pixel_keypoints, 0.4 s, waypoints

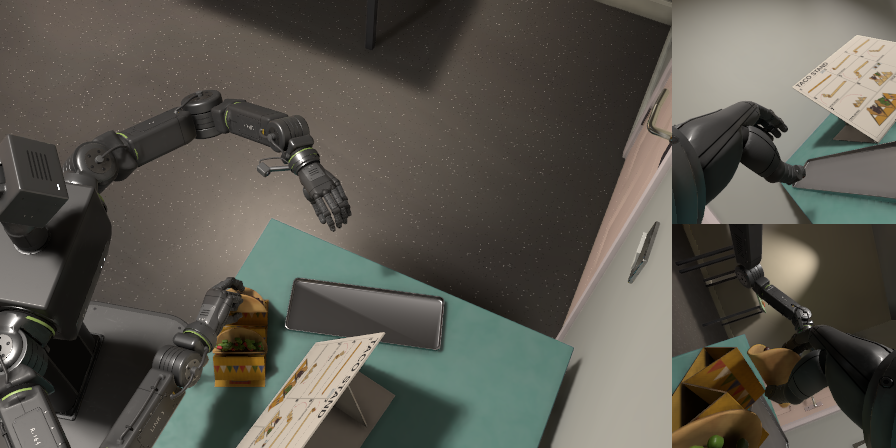R -195 152 1644, 57 -3 82, 0 -100 -4, 39, tips 13 13 104, 20 65 105, 6 64 105, -9 36 47, -18 35 43. L -15 -4 1654, 34 89 31, -35 -19 92, 52, tips 13 -7 104, 17 -71 105, 3 -71 105, -10 -71 102, -23 -73 92. Base. Camera 1592, 0 -50 -87

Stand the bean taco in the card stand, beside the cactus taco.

R358623502401630502401596503t501513498i500493499m500494498r500500500l500500500 L470414500484491502498500498t500500500m500500500r500500500l500500500 B500500500
